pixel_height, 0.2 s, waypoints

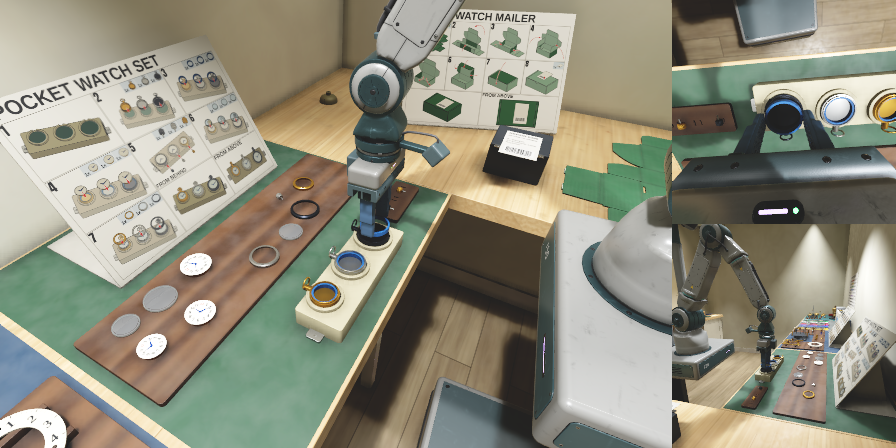R 72 396 492, 4 100 -3, -48 0 -88, 49. Base. Camera 468, 1 64 77, 100 -2 0

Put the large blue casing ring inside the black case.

R373222064497500495497 B500500500
